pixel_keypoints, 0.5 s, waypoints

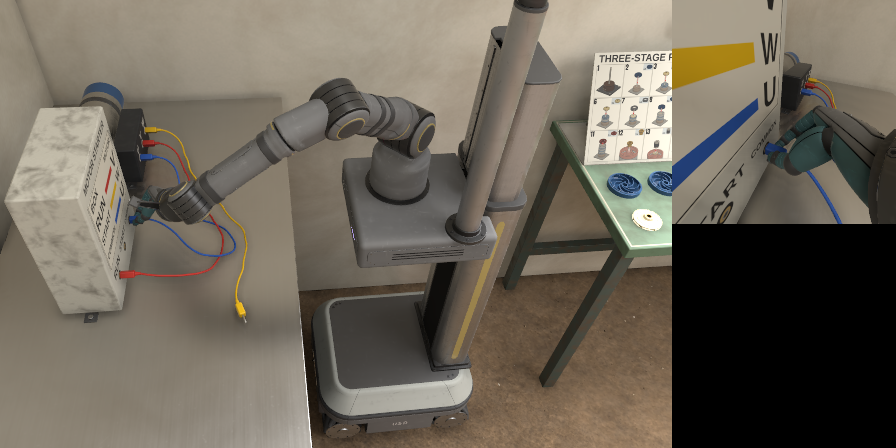R -408 -14 1215, -67 57 49, -12 -72 68, 3, tips 14 27 104, 13 47 105, 5 38 52. Base. Camera 943, 4 -69 -73

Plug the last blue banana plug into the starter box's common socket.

R337429497306490494307475497t500495500i499507500m500500501 B500500500
